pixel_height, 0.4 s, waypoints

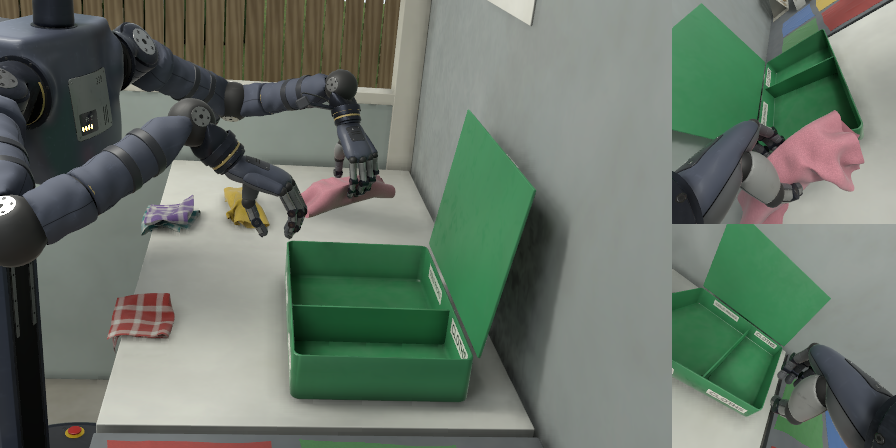R -56 540 1233, 17 99 1, 98 -17 8, 26, tips 15 26 124, 21 67 125, 4 67 125, -12 67 122, -28 69 109. L 74 637 1707, -4 100 8, -47 -9 88, 48, tips 16 -11 125, 21 -74 126, 4 -73 125, -13 -71 122, -28 -69 109. Base. Camera 832, 3 39 92, 100 -8 0

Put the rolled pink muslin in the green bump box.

R274226292500500500499t500500500i500500500m500499500r500500500l500500500 L352197195500523500485t500475496i500513498m500507498r500503499l500500500 B500500500
